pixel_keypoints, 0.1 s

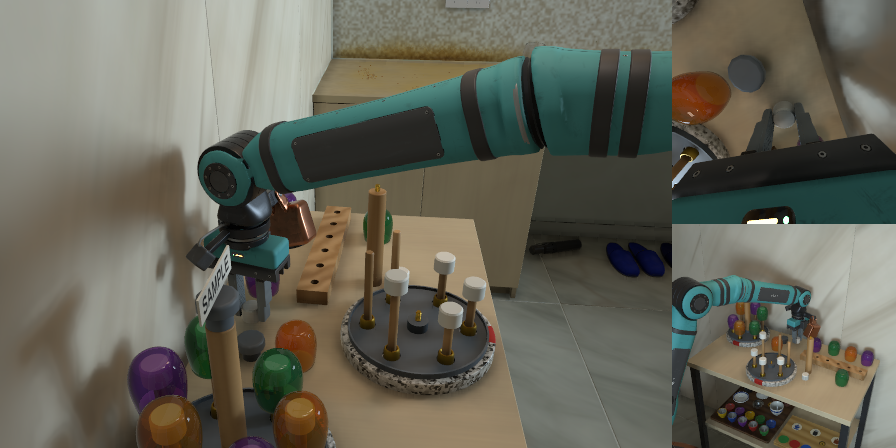R -124 125 826, 0 88 47, -94 -17 31, 29. Camera 1316, 0 -88 -47

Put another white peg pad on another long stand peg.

R425478467444593471418584469
